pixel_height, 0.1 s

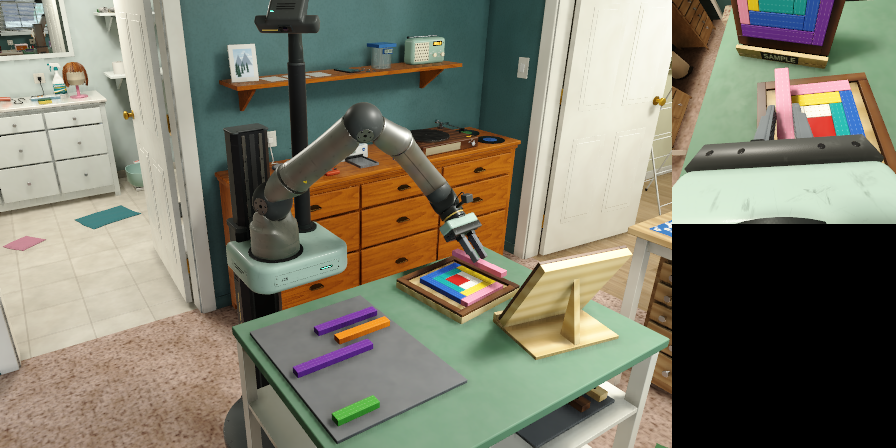R 387 688 1357, 45 66 -61, -80 -1 -60, 23. Base. Camera 783, -1 40 92, 100 2 0

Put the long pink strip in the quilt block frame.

R481257080501499499489 B500500500
